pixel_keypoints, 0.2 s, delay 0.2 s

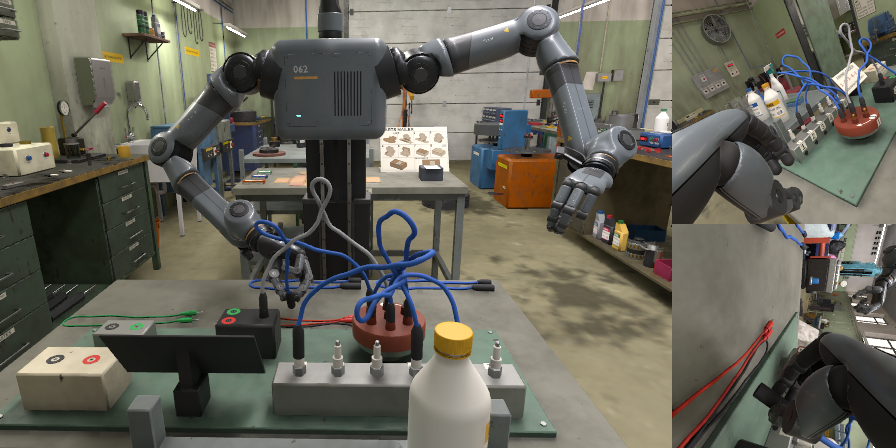R -95 146 935, 11 80 -59, 99 -7 9, 9, tips 17 33 123, 25 59 124, 6 59 124, -13 42 57. L 431 2 868, -38 92 12, 51 10 85, 24, tips 17 -26 123, 25 -67 125, 6 -67 125, -13 -40 67. Base. Camera 473, -1 -96 -28

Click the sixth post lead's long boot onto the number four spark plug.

R451524495449596494459594494t505532486i499482492m500486492r500499500 L747414500720501503718498497t500500500i500501500m500500500r500500500 B500500500
